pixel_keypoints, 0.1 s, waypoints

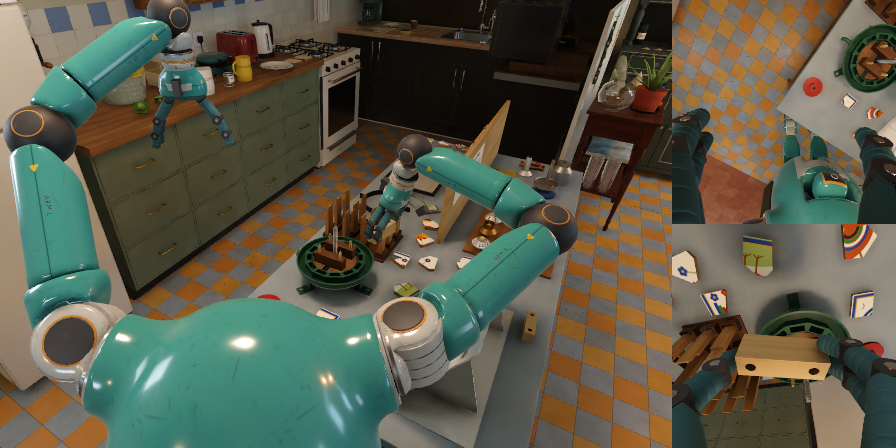R 120 10 1032, -19 69 69, -63 45 -63, 72, tips 0 -48 145, 12 37 146, -12 44 147. L -300 -178 872, -1 82 57, 100 0 2, 126, tips 0 75 145, 12 -74 147, -12 -74 147. Base. Camera 803, 1 -82 -57

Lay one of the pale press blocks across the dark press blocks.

R530465555521503545509528550t500503500i500500500m500493499 L345287499392374499323373499 B499500500
